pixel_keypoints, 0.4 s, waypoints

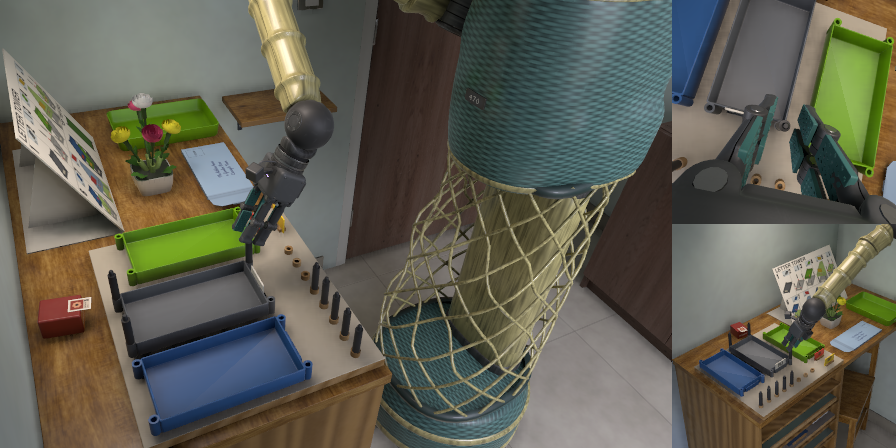R -160 11 1101, -49 80 35, -46 -58 68, 27. Base. Camera 838, 8 -78 -62

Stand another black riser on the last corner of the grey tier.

R483419467456511467447489468 B500500500
